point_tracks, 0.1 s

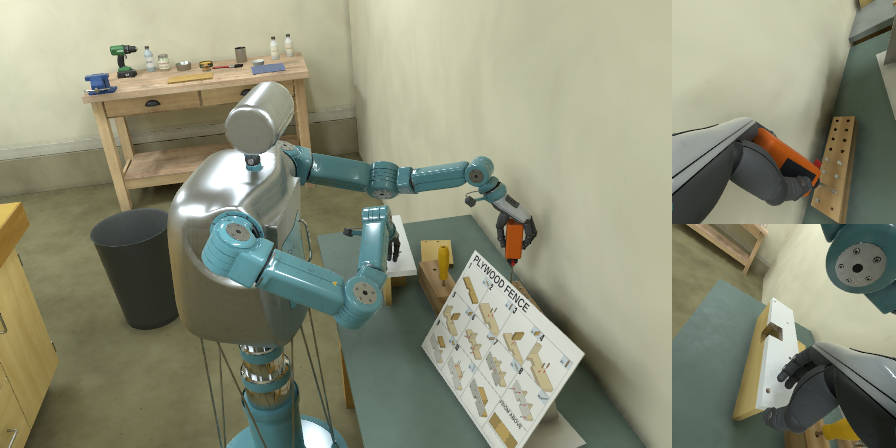R 148 109 1694, 8 88 47, 40 -46 79, 41, tips 15 19 124, 21 75 126, 4 75 125. L 491 51 1630, 10 88 47, -88 -14 45, 34, tips 27 -21 124, 20 -72 126, 3 -68 125. Base. Camera 1055, -8 -88 -47
0: (385.3, 224.2, 1.637)
1: (383.4, 266.6, 1.670)
2: (390.3, 255.7, 1.718)
3: (0.015, 0.019, 0.124)
4: (0.021, 0.075, 0.126)
5: (0.004, 0.075, 0.125)
10: (515.6, 202.4, 1.574)
11: (503.7, 240.0, 1.642)
12: (523.8, 243.0, 1.618)
13: (0.027, -0.021, 0.124)
14: (0.020, -0.072, 0.126)
15: (0.003, -0.068, 0.125)
base: (0.000, 0.000, 0.000)

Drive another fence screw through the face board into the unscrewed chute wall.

0: (385.1, 224.1, 1.637)
1: (383.3, 266.5, 1.670)
2: (390.2, 255.7, 1.718)
4: (0.021, 0.075, 0.125)
5: (0.004, 0.074, 0.125)
10: (515.3, 203.5, 1.576)
11: (506.3, 241.4, 1.640)
12: (520.7, 243.6, 1.623)
13: (0.027, -0.045, 0.118)
14: (0.020, -0.056, 0.121)
15: (0.004, -0.060, 0.121)
